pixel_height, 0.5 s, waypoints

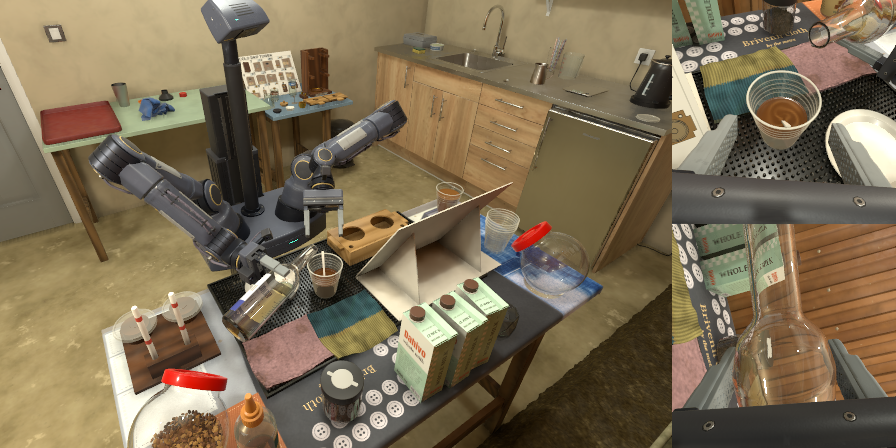R -110 623 646, 80 2 -60, -9 -98 -15, 74. L -30 629 852, 4 53 -85, -100 0 -5, 79. Base. Camera 782, 0 58 82, 100 0 0

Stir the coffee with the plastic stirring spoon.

R274273181535489476490 L321231156539498502444 B500500500
